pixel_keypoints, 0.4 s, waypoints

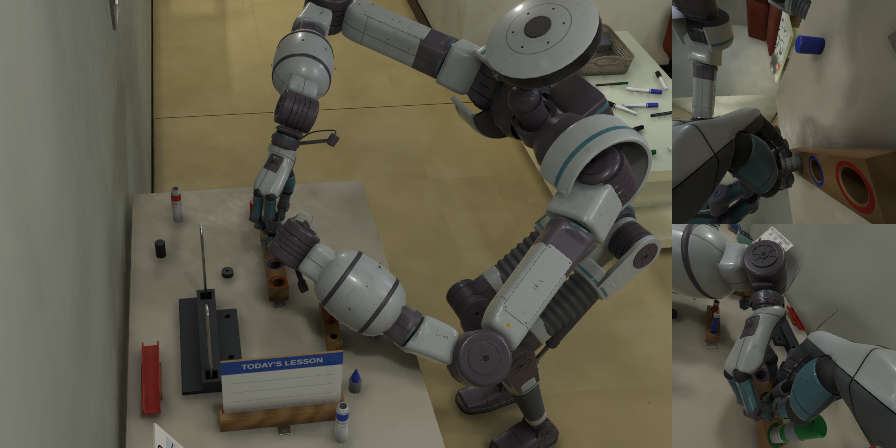R -141 -11 2039, -5 78 63, -52 51 -68, 27, tips 22 34 153, 33 82 154, 9 81 154. L -143 32 2066, -64 11 76, -65 45 -61, 17, tips 21 -39 153, 33 -78 154, 9 -75 154. Base. Camera 1384, 4 -78 -62

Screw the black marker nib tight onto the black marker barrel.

R437427500441485498433497501t500504500i500493500m500492500 L469511500434522502441516498t502485496i499507498m500506498 B500500500
